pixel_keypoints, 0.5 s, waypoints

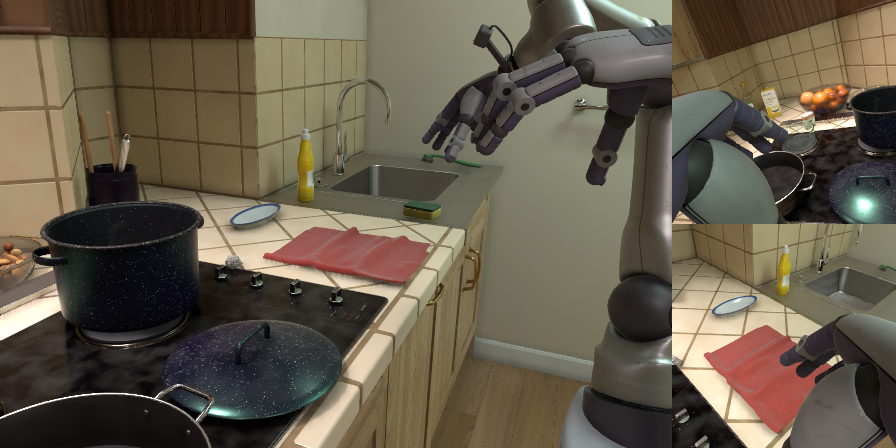R 175 -128 911, -51 82 25, -6 -32 94, 106, tips 16 -12 136, 28 115 137, 6 116 138, -18 116 134. L 194 -70 519, -37 71 60, 93 32 20, 106, tips 17 12 136, 28 -115 137, 6 -116 138, -18 -116 134. Camera 464, 1 -95 -31

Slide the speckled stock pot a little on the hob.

R625298492592407508574380485t500512501i499486500m500488500r501487500
